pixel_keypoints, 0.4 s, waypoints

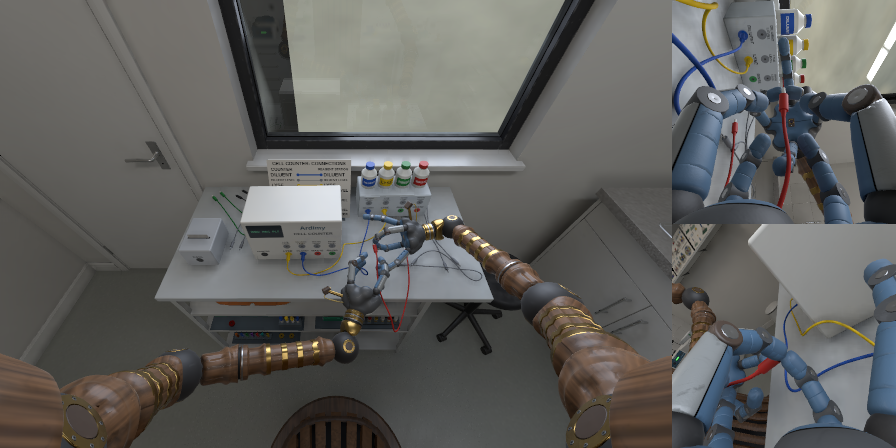R 133 67 960, -98 20 3, 14 54 83, 0, tips 0 -9 163, 115 0 177, 0 9 163, -114 1 177. L 120 132 913, 34 -77 54, -65 -61 -45, 56, tips 0 38 179, 38 0 179, -1 -38 179, -38 0 179. Base. Head 0 50. Camera 1742, 0 -64 -77

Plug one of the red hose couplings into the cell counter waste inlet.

R569517500t500509493i499500500m500486489r500499500 L526586531533535534541546518t500488497i484500496m501516496r515500496 B500500500
